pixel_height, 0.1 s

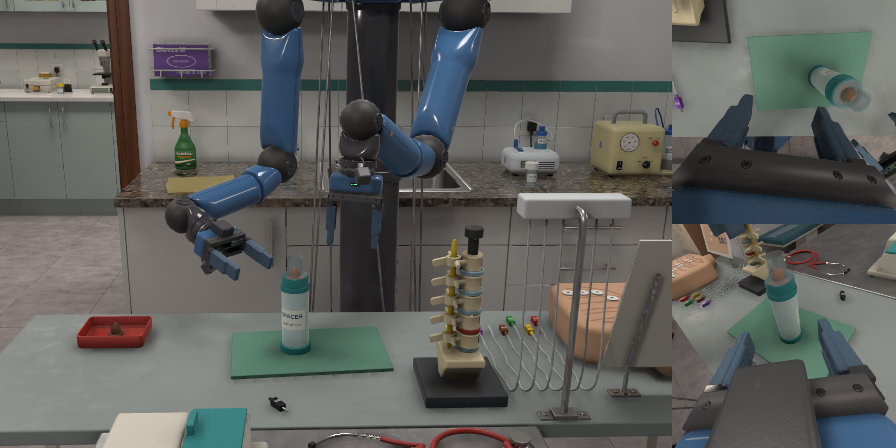R -168 485 1378, 73 30 -62, -65 0 -76, 80. L 34 404 1306, -6 99 -9, -99 -5 11, 73. Base. Camera 634, 0 28 96, 100 -1 0

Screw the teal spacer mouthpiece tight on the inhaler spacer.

done
